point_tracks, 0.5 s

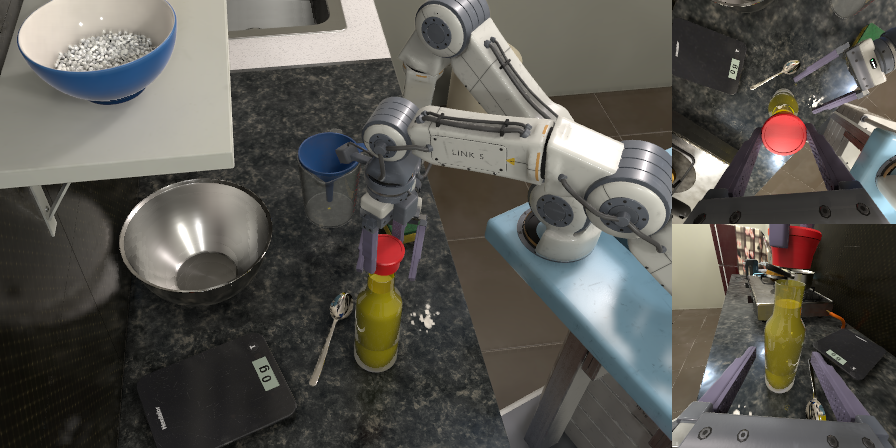R 88 78 1241, -20 91 -36, -98 -16 14, 80. L 74 41 1096, 0 67 74, 63 -58 52, 60. Camera 1143, 0 -67 -74
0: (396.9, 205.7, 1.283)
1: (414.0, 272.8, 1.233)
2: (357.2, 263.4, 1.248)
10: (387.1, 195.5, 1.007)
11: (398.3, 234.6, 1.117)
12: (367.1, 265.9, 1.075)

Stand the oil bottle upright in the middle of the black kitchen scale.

0: (394.8, 216.3, 1.276)
1: (411.9, 284.2, 1.226)
2: (354.9, 274.5, 1.240)
10: (386.8, 197.1, 1.009)
11: (396.2, 237.9, 1.117)
12: (368.8, 265.2, 1.080)
